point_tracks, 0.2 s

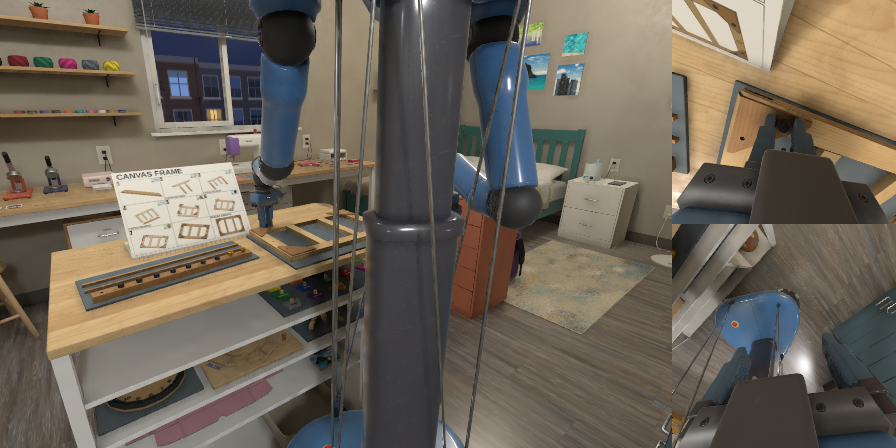R 304 25 1059, 1 95 31, 99 -4 10, 94. L -272 -2 1372, 0 95 31, 66 -23 72, 23. Base. Camera 472, -1 -95 -31
0: (439.9, 192.3, 1.022)
1: (418.1, 232.2, 1.053)
2: (454.6, 230.6, 1.065)
10: (263.0, 192.2, 1.335)
11: (269.4, 221.1, 1.387)
12: (260.5, 223.7, 1.356)
base: (0.000, 0.000, 0.000)

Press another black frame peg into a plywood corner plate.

0: (439.9, 192.4, 1.022)
1: (418.1, 232.2, 1.053)
2: (454.6, 230.7, 1.065)
10: (262.9, 192.3, 1.335)
11: (269.3, 221.2, 1.387)
12: (260.5, 223.8, 1.356)
